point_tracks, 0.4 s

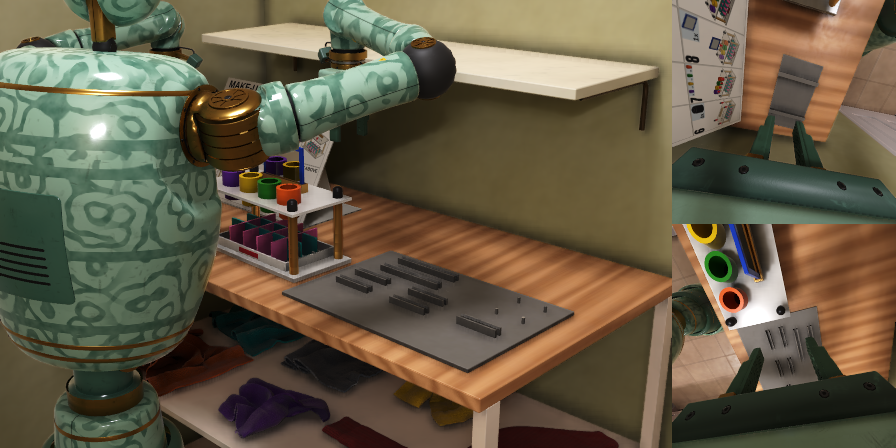R 24 -172 1753, 1 94 33, 73 -23 65, 59. L -372 -238 2097, 1 95 32, -73 22 -65, 27. Base. Camera 685, -1 -94 -33
0: (347.3, 66.7, 1.714)
1: (332.3, 134.5, 1.727)
2: (362.8, 127.3, 1.779)
10: (165.3, 62.7, 2.058)
11: (159.9, 118.1, 2.082)
12: (177.5, 115.0, 2.112)
base: (0.000, 0.000, 0.000)

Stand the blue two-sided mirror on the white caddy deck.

0: (365.1, 66.9, 1.692)
1: (349.9, 135.6, 1.705)
2: (380.3, 128.4, 1.756)
10: (165.3, 62.8, 2.059)
11: (159.8, 118.1, 2.082)
12: (177.4, 115.0, 2.112)
